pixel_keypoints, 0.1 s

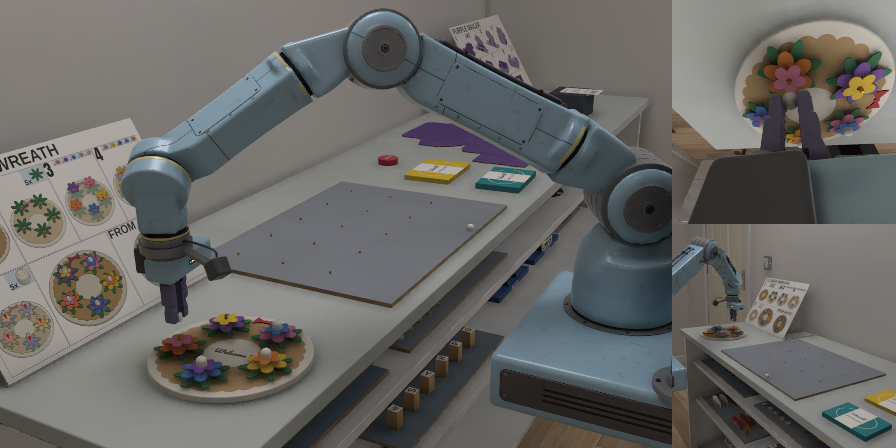R -221 121 1126, 3 94 34, 38 -32 87, 12. Base. Camera 563, -3 -94 -34

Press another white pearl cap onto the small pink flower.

R330510501335638506343628496 B500500500
